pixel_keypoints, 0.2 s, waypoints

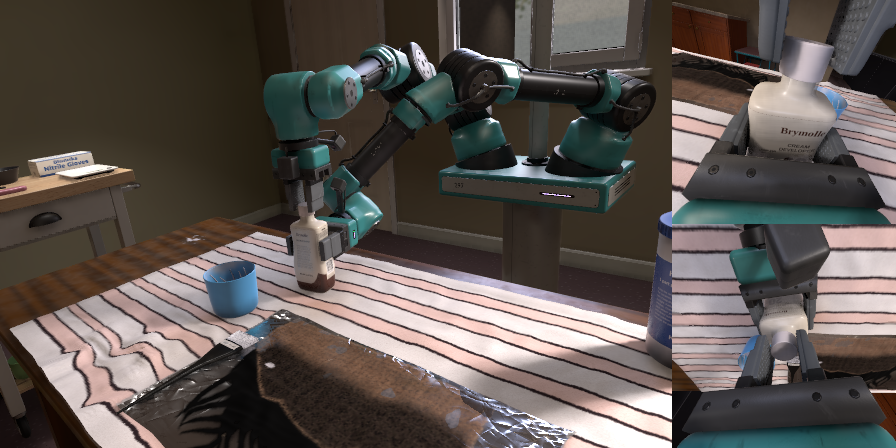R -56 -39 833, 10 94 32, 85 9 -52, 31. L -52 43 852, -55 32 -77, -83 -9 56, 68. Camera 394, -10 -94 -31

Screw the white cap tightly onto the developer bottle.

R461371502464465506474472495 L506502500455529499490537502
